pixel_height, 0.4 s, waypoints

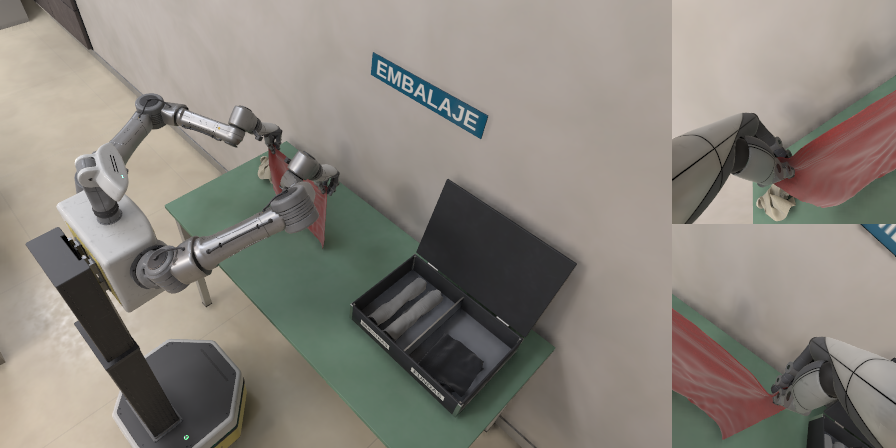R -11 1264 1300, 2 100 2, 72 -3 69, 0, tips 17 44 135, 26 54 136, 7 54 136, -11 51 131. L -216 1262 1518, 3 100 2, -72 4 -69, 0, tips 18 -47 135, 26 -56 136, 6 -53 135, -11 -52 132. Base. Camera 1603, 2 75 67, 100 -2 0

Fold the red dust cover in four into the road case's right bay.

R317200306497501503500t503529487i494481492m499491495r500500500 L267160307499500504500t503470486i494520491m500508496r500499500 B500500500
